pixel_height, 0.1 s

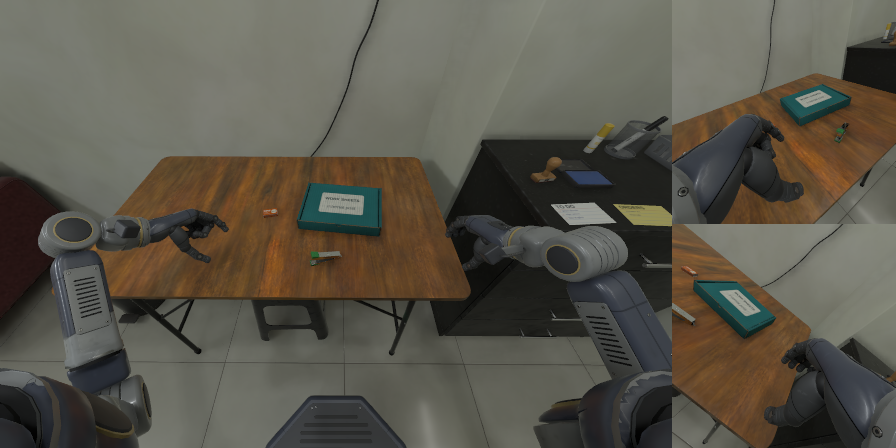R 289 466 339, -12 98 16, -16 -17 97, 70, tips 15 4 124, 21 89 126, 4 89 125, -12 89 121, -28 91 109. L -291 466 358, 52 85 0, -26 15 -95, 47, tips 15 -4 124, 15 -89 125, 7 -43 75, -10 -40 66, -22 -39 60. Base. Head 0 48. Camera 638, 0 74 67, 100 0 0

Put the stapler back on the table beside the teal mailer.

done
